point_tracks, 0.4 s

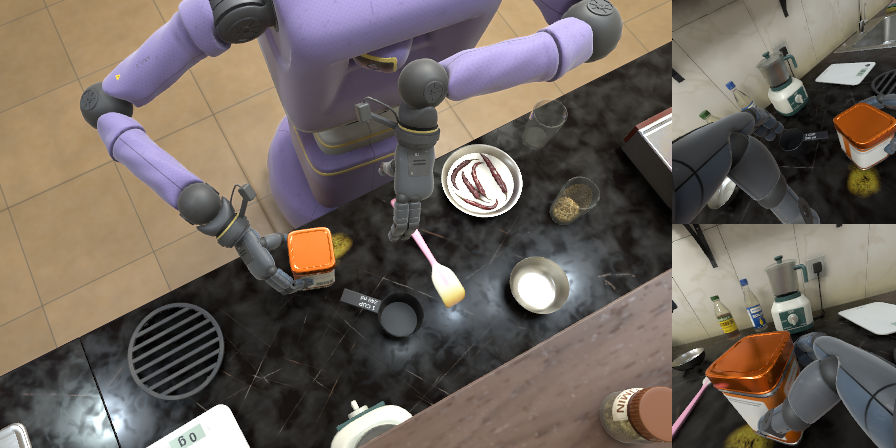R -63 66 1018, 82 9 56, 14 92 -35, 67, tips 15 0 106, 26 82 107, 7 82 107. L 90 -36 923, -20 39 90, -18 -91 36, 83, tips 17 17 101, 26 -98 103, 7 -98 103. Camera 1054, -2 -35 -94
0: (237.8, 256.1, 0.951)
1: (296.6, 237.3, 1.034)
2: (302.5, 283.4, 1.003)
3: (0.015, 0.000, 0.106)
4: (0.026, 0.082, 0.107)
5: (0.007, 0.082, 0.107)
10: (414.7, 164.8, 0.815)
11: (384.0, 172.8, 0.942)
12: (397.9, 230.1, 0.904)
13: (0.017, 0.017, 0.101)
14: (0.026, -0.098, 0.103)
15: (0.007, -0.098, 0.103)

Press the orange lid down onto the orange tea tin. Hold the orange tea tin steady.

0: (223.4, 300.7, 0.924)
1: (286.4, 283.2, 1.003)
2: (289.9, 323.9, 0.977)
3: (0.020, 0.032, 0.104)
4: (0.026, 0.058, 0.105)
5: (0.007, 0.068, 0.106)
10: (414.5, 164.9, 0.816)
11: (383.9, 172.9, 0.942)
12: (397.7, 230.1, 0.905)
14: (0.026, -0.099, 0.103)
15: (0.007, -0.099, 0.103)
